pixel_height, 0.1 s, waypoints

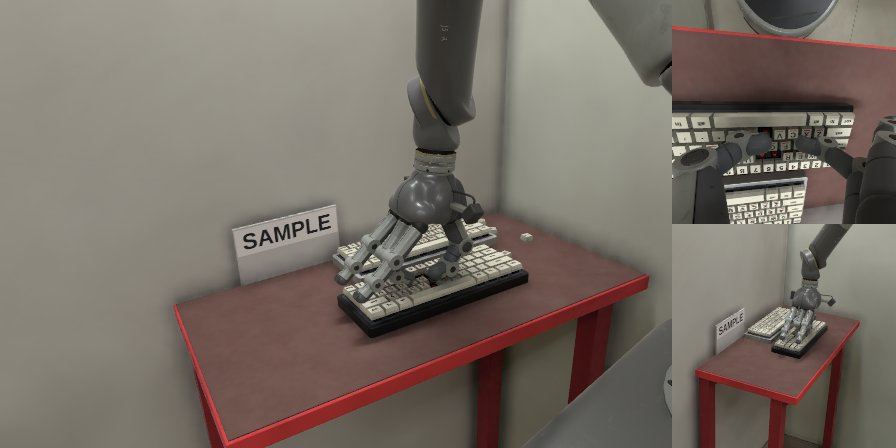R 102 397 712, -13 99 -6, -89 -14 -43, 28, tips 0 -27 158, 30 122 160, 0 24 160, -30 122 160. Camera 443, -3 38 92, 100 8 0

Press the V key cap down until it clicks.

R420279046500500500501t500499500i500503497m500500500r500503497
